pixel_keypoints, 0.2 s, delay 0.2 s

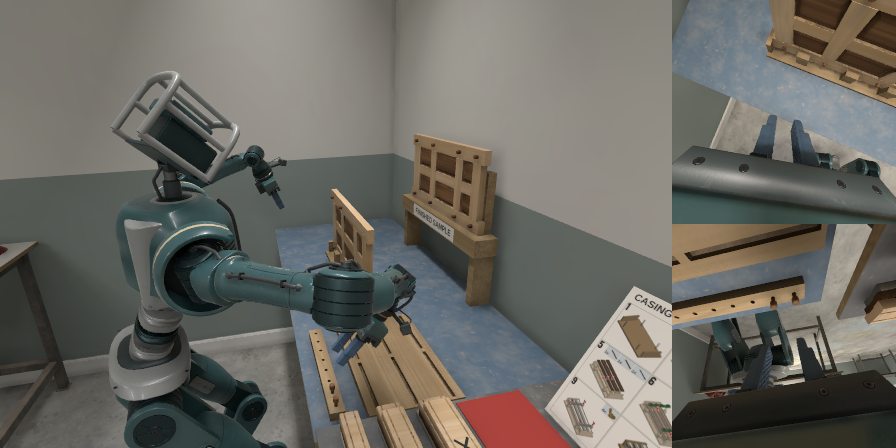R 9 289 853, -60 79 13, 24 34 -91, 35. L -212 -75 1433, 34 76 55, 39 42 -82, 22. Base. Camera 692, -3 -94 -33

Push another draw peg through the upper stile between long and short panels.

R533658532493698523497722523 L429429500 B500500500
